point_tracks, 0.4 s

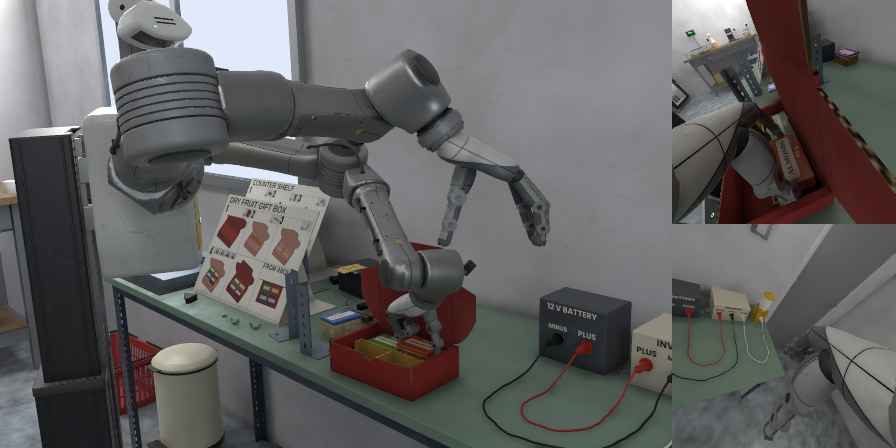R 210 15 963, 5 98 22, 99 -3 -10, 104, tips 9 -10 133, 25 112 135, 7 113 135, -11 113 131. L 169 239 1413, 25 87 42, 69 14 -71, 53, tips 11 -4 134, 17 -97 136, 7 -48 67, -11 -46 60. Base. Camera 613, -5 -98 -22
0: (488.4, 146.0, 0.937)
1: (442.7, 235.0, 0.969)
2: (534.8, 232.7, 0.957)
3: (0.009, -0.010, 0.133)
4: (0.025, 0.112, 0.135)
5: (0.007, 0.113, 0.135)
6: (-0.011, 0.113, 0.131)
10: (406.8, 292.4, 1.363)
11: (433.5, 347.1, 1.387)
12: (405.5, 337.7, 1.439)
13: (0.011, -0.004, 0.134)
14: (0.017, -0.097, 0.136)
15: (0.007, -0.048, 0.067)
16: (-0.011, -0.046, 0.060)
base: (0.000, 0.000, 0.000)

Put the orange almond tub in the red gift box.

0: (488.3, 146.0, 0.937)
1: (442.6, 234.9, 0.969)
2: (534.7, 232.7, 0.957)
10: (406.9, 292.2, 1.363)
11: (433.7, 347.0, 1.387)
12: (405.4, 337.5, 1.439)
13: (0.011, -0.003, 0.134)
14: (0.016, -0.097, 0.136)
